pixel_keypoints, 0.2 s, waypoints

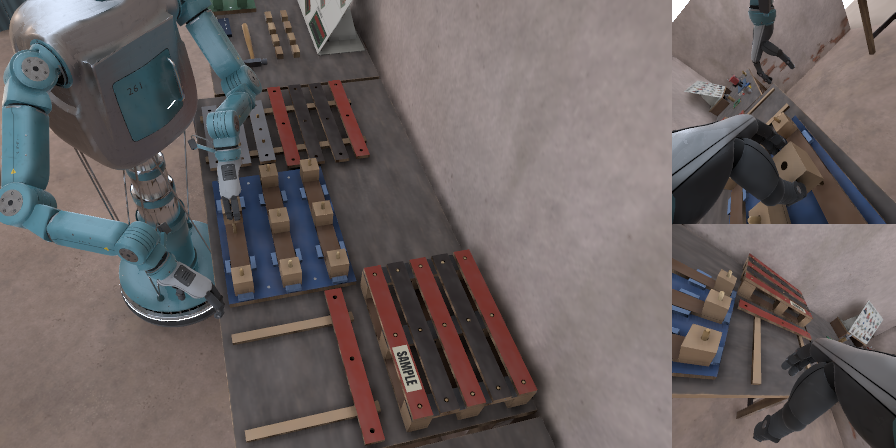R -311 181 1244, -5 62 78, 93 30 -19, 82, tips 15 -2 125, 21 95 126, 4 95 126. L -278 -44 1434, -5 62 79, -24 -77 59, 45, tips 15 -15 124, 21 -75 125, 5 -75 126. Base. Camera 1245, 5 -62 -78

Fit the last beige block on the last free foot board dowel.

R356573500344604501385628499t500500500i500500500m500500500 L391435509394469505397490512t501482497i500511498m500507498 B500500500
